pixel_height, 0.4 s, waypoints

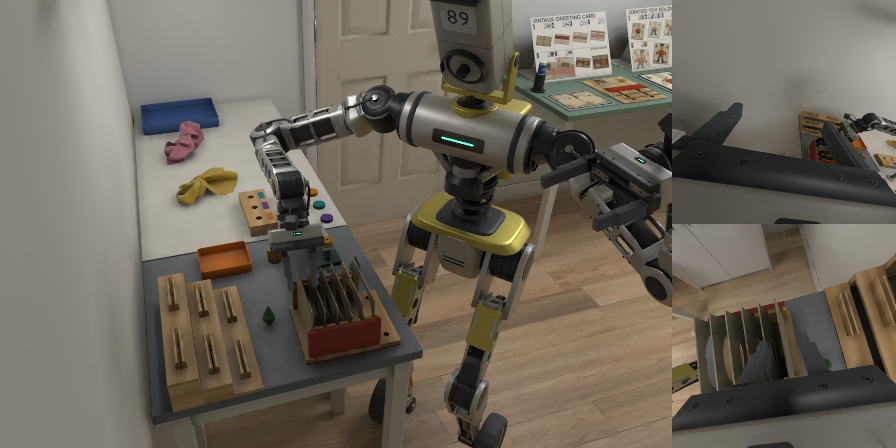R -71 769 933, 14 85 -52, -96 -1 -28, 42. L 342 420 696, -93 23 -29, -30 -1 95, 110. Base. Camera 919, 0 55 83, 100 0 0

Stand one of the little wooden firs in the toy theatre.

R280283146496494506504 L573199500
